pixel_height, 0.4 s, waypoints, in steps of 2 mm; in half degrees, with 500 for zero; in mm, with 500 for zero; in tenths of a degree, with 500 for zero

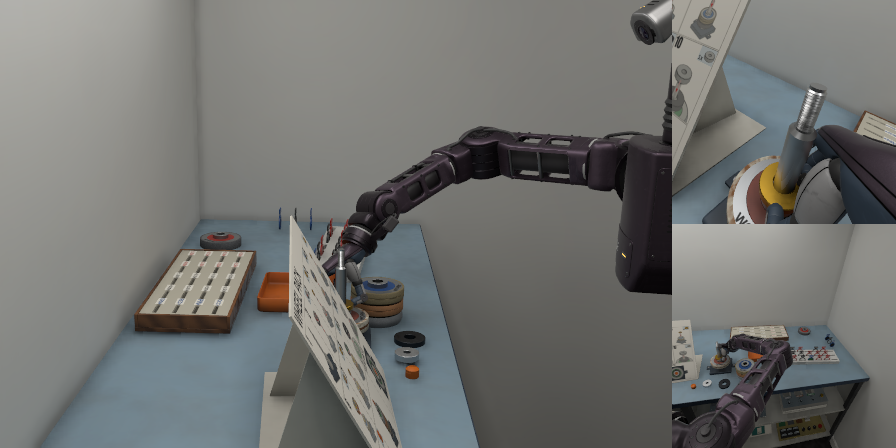R 17 522 1361, 13 88 -45, -96 0 -28, 24, tips 13 14 91, 14 65 91, 5 37 57, -8 33 51, -17 33 46. Base. Camera 1492, 0 26 96, 100 -2 0

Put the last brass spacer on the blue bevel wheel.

R341267522500500500485t501502499i500497499m500500499r500501498l500501498 B500500500
